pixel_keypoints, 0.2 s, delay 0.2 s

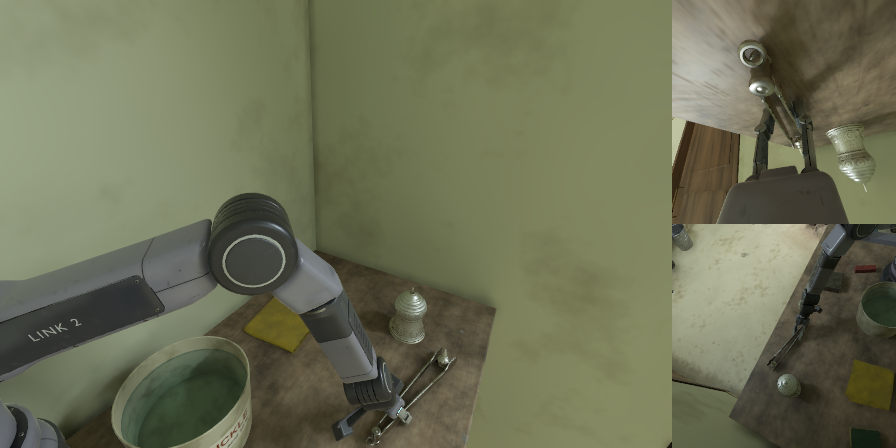R 117 352 593, 36 63 69, -69 -32 65, 25. Camera 1478, 0 -90 -44

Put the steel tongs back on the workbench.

R539759483564793488548771483
